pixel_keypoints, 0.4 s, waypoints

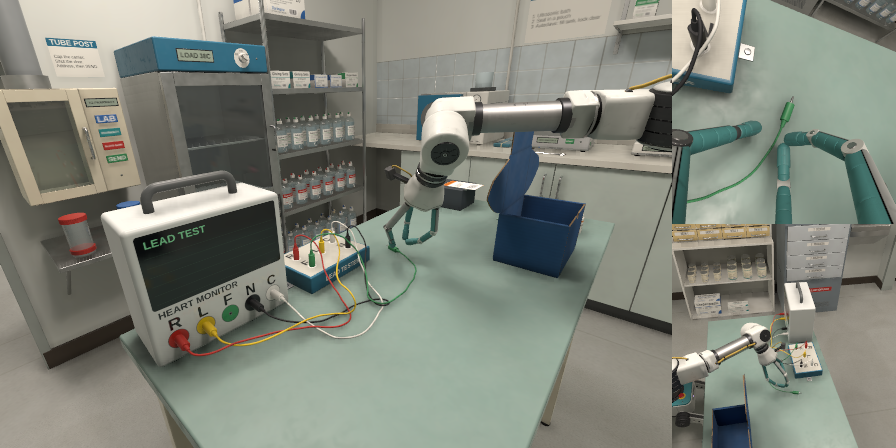R 170 37 812, -7 63 78, 90 -30 33, 20, tips 0 -36 200, 6 3 200, -6 3 199. Base. Camera 387, -4 -93 -36

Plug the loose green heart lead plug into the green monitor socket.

R583475508565526509577521504i500500500m500500500 B500500500
